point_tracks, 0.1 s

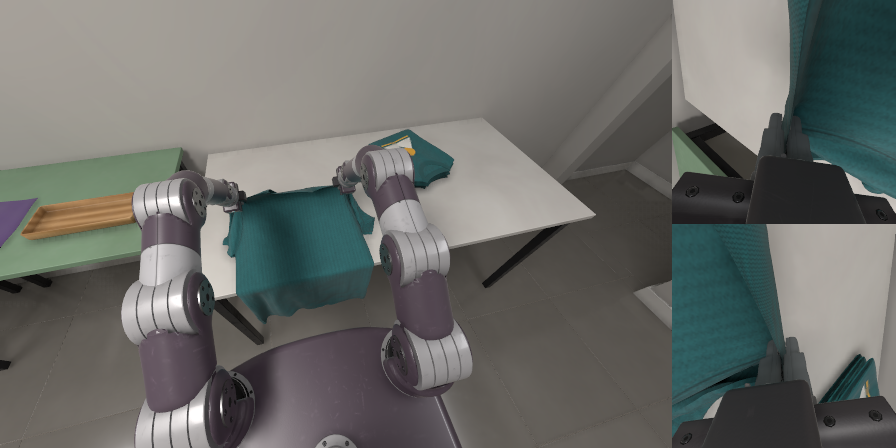R 21 -152 948, -14 3 99, -18 -98 0, 6. L -361 -84 894, -14 2 99, 18 98 0, 7. Base. Camera 1563, 0 -61 -79
0: (345.9, 177.9, 0.829)
1: (340.8, 187.7, 0.948)
2: (339.6, 181.1, 0.948)
10: (227.9, 196.0, 0.775)
11: (238.4, 203.9, 0.894)
12: (237.1, 196.8, 0.894)
base: (0.000, 0.000, 0.000)

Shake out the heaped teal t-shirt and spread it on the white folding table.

0: (343.8, 177.7, 0.857)
1: (339.0, 185.5, 0.977)
2: (338.0, 179.5, 0.975)
10: (230.0, 194.9, 0.802)
11: (239.6, 200.8, 0.921)
12: (238.4, 194.5, 0.920)
